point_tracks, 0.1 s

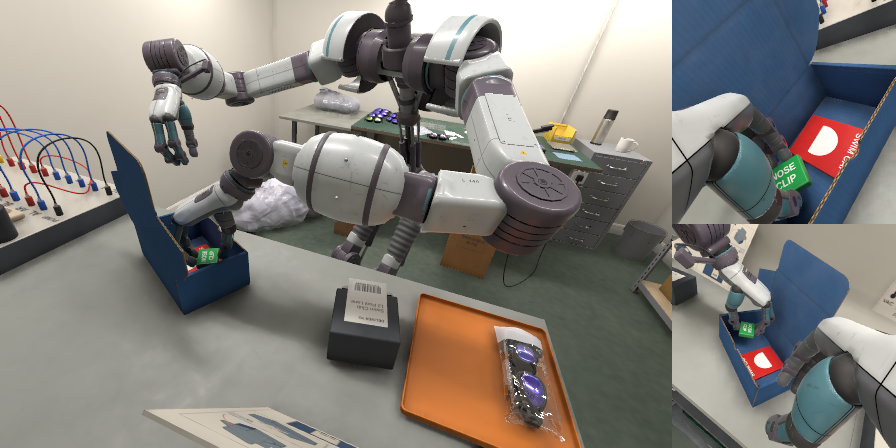R -385 -181 788, 17 86 48, -8 50 -86, 40, tips 22 28 154, 29 88 155, 6 88 155. L -272 61 647, -10 85 52, 97 -5 26, 37, tips 22 -29 153, 30 -87 155, 6 -87 155. Base. Camera 491, 9 -85 -51
0: (165.1, 104.0, 0.730)
1: (191.1, 149.4, 0.814)
2: (179.5, 156.4, 0.762)
3: (0.022, 0.028, 0.154)
4: (0.029, 0.088, 0.155)
5: (0.006, 0.088, 0.155)
10: (198.7, 201.6, 0.584)
11: (220.8, 250.9, 0.654)
12: (191.8, 252.9, 0.639)
13: (0.022, -0.029, 0.153)
14: (0.030, -0.087, 0.155)
15: (0.006, -0.087, 0.155)
base: (0.000, 0.000, 0.000)

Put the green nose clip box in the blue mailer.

0: (165.1, 104.0, 0.730)
1: (191.1, 149.3, 0.814)
2: (179.4, 156.4, 0.762)
10: (201.3, 217.0, 0.602)
11: (218.8, 263.7, 0.670)
12: (197.8, 265.3, 0.659)
13: (0.023, -0.043, 0.151)
14: (0.030, -0.079, 0.153)
15: (0.006, -0.082, 0.153)
